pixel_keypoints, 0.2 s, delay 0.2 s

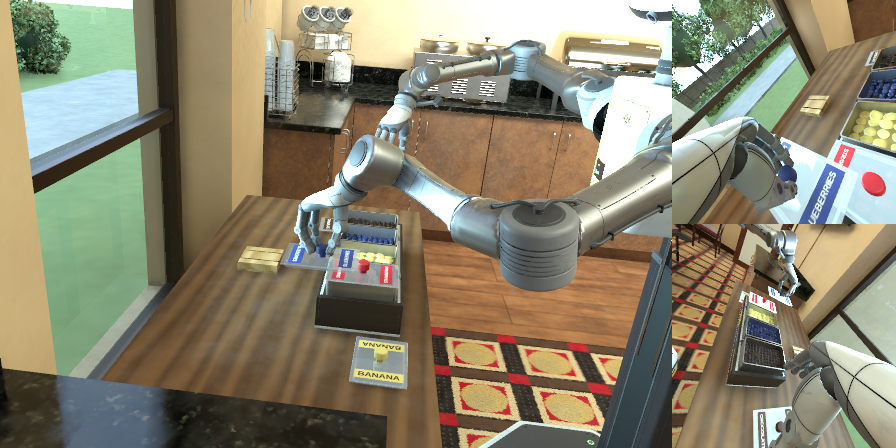R 164 -192 1670, -7 93 36, -59 26 -77, 104, tips 8 -13 131, 24 113 135, 7 115 134, -11 115 130. L -27 45 1168, -7 93 36, 82 26 -51, 18, tips 16 -33 134, 25 -66 135, 6 -67 135, -12 -61 131. Base. Camera 660, 7 -93 -37

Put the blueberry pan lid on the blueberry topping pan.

R560338500t500500501i500502499m500499499r500500500 L498437528498522531489518525t500484495i498511496m500505498 B500500500
